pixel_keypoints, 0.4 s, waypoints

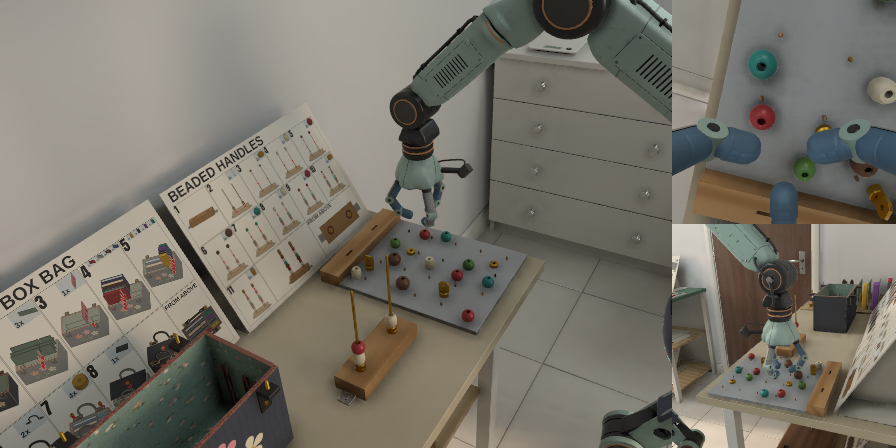R 175 -12 1300, 12 82 55, -71 46 -53, 32, tips 0 -24 133, 21 12 133, -21 12 133. Base. Camera 1610, -10 -82 -56

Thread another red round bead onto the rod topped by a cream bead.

R584425524595489524578508522i500500500m500501500 B500500500
